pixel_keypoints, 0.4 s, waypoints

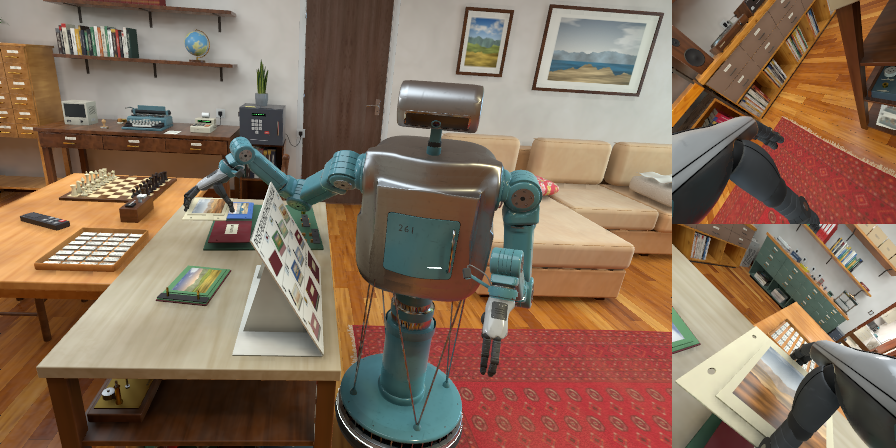R -405 -43 1355, -6 93 36, -99 -2 -12, 96, tips 15 -23 116, 21 118 116, 4 117 118. L 361 308 1018, -2 86 50, 27 -48 83, 96, tips 15 12 123, 21 -106 124, 4 -106 125. Base. Camera 1388, 6 -93 -36

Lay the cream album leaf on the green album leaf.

R354436426375496427336494430t500504502i500494502m500498500 L657632500 B500500500
